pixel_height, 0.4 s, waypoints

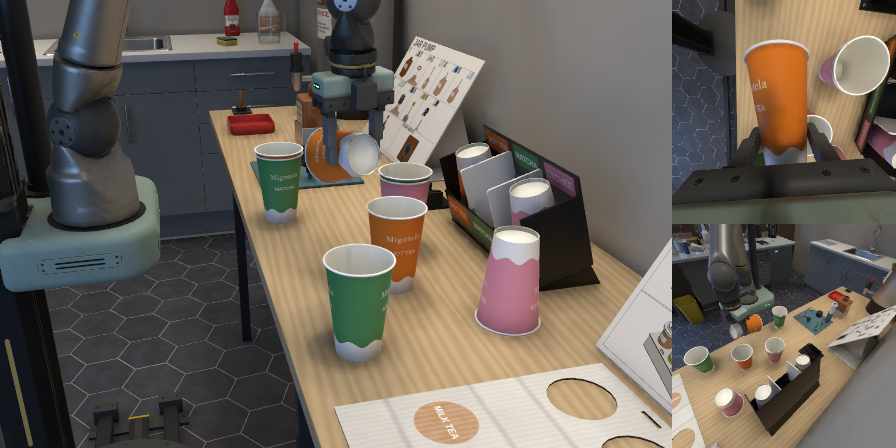R 25 291 958, 1 100 4, 91 -2 42, 60. Camera 502, 0 39 92, 100 0 0

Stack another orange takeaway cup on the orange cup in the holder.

R386107264447502489499
